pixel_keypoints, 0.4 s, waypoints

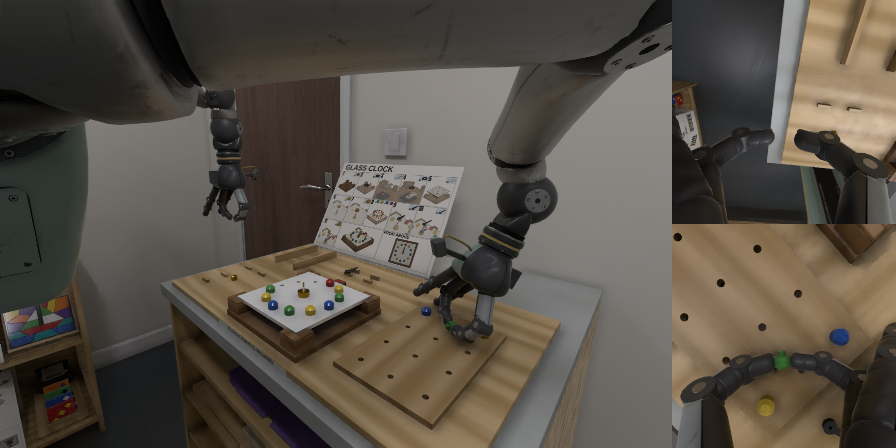R 184 170 518, -41 89 21, -11 -28 95, 13, tips 0 -18 129, 23 98 133, 0 13 130, -23 95 136. L -272 -10 845, 0 98 21, 75 14 -64, 18, tips 0 19 129, 23 -103 129, 0 -17 130, -23 -102 129. Base. Camera 303, 0 -98 -22

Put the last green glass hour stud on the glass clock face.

R648552495614654511609643486t500501499i500498501m500497499r500499501 L394425500400495503394492497t500500500i500500500m500501500r500499499 B500500500
